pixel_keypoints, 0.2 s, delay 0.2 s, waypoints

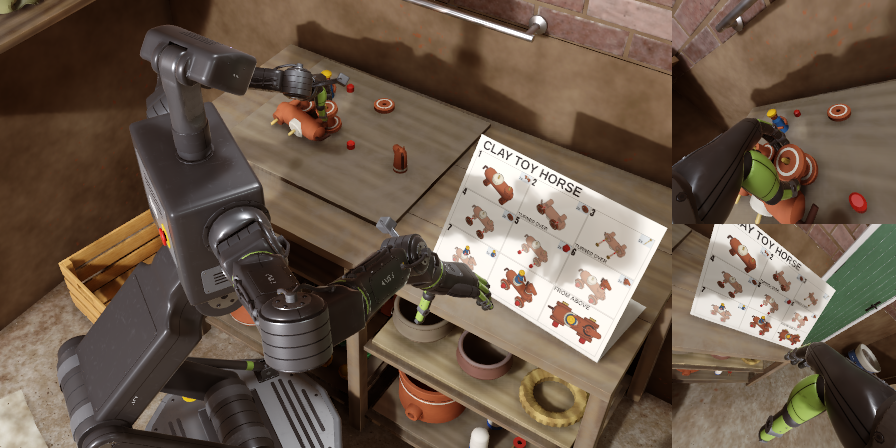R 204 149 1504, 3 72 70, 91 -31 28, 96, tips 15 -12 123, 21 106 124, 4 106 125, -13 107 122, -28 104 102. L -27 -295 2121, 22 58 78, -3 81 -59, 49, tips 14 -15 124, 24 -80 125, 7 -79 125, -10 -43 56, -22 -42 51. Base. Camera 1359, -3 -72 -70

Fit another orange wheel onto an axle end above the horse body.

R616554500 L477276501488343500489310502t500504500i500497500m500497500r500500500l500500500 B500500500
